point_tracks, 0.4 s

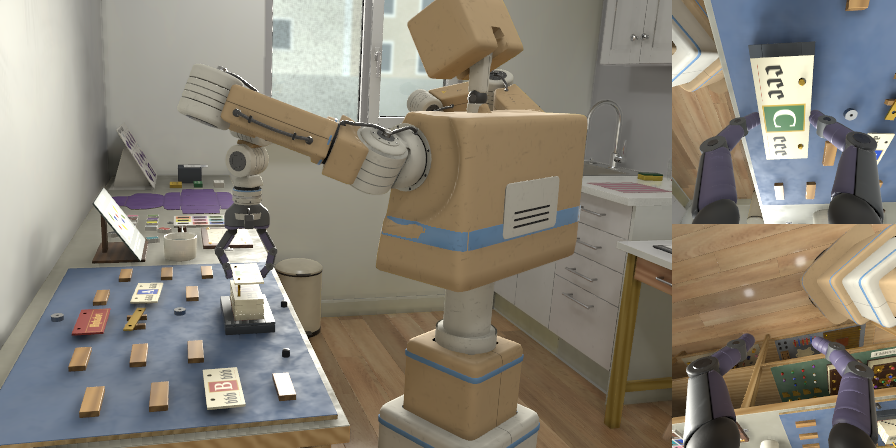R 210 -17 1745, -3 97 22, -2 22 -97, 68, tips 0 -43 146, 0 42 147. L -187 99 1339, -4 97 22, -97 2 -23, 53, tips 0 36 146, 0 -34 146. Base. Camera 518, 3 -97 -22
0: (414.3, 173.4, 1.718)
1: (410.2, 213.6, 1.788)
2: (413.4, 220.5, 1.702)
3: (0.000, -0.043, 0.146)
4: (0.000, 0.042, 0.147)
10: (246.1, 214.5, 1.312)
11: (228.1, 271.0, 1.331)
12: (263.4, 269.8, 1.347)
13: (0.000, 0.036, 0.146)
14: (0.000, -0.034, 0.146)
base: (0.000, 0.000, 0.000)

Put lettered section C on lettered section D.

0: (414.3, 173.4, 1.718)
1: (410.2, 213.6, 1.788)
2: (413.5, 220.5, 1.701)
3: (0.000, -0.044, 0.146)
4: (0.000, 0.043, 0.147)
10: (246.3, 218.4, 1.314)
11: (231.8, 274.6, 1.334)
12: (259.9, 273.7, 1.348)
13: (0.000, 0.029, 0.145)
14: (0.000, -0.024, 0.145)
